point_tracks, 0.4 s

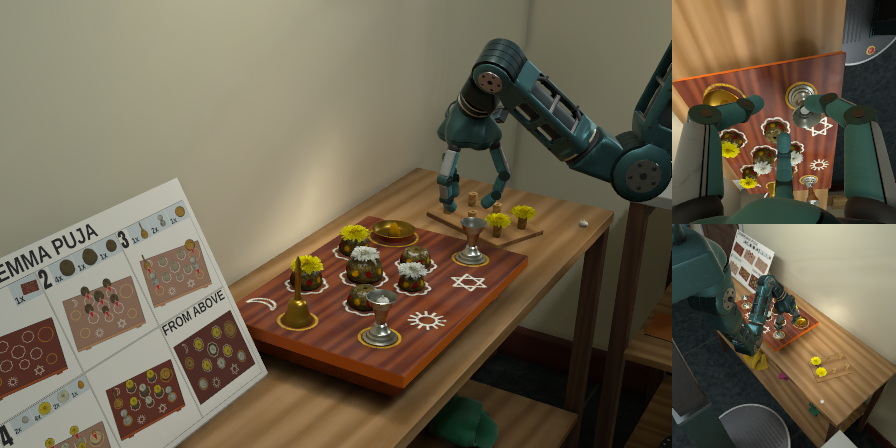R 206 -43 1634, -3 92 39, 34 38 -86, 53, tips 0 -35 153, 30 18 152, -30 18 153. Base. Camera 763, 3 -92 -40
0: (469.3, 124.6, 1.587)
1: (452.9, 188.0, 1.666)
2: (473.3, 204.3, 1.602)
3: (0.000, -0.035, 0.153)
4: (0.030, 0.018, 0.152)
5: (-0.030, 0.018, 0.153)
base: (0.000, 0.000, 0.000)

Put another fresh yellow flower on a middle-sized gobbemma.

0: (493.9, 122.1, 1.668)
1: (483.4, 182.1, 1.750)
2: (491.9, 198.3, 1.682)
4: (0.031, 0.017, 0.152)
5: (-0.031, 0.017, 0.153)
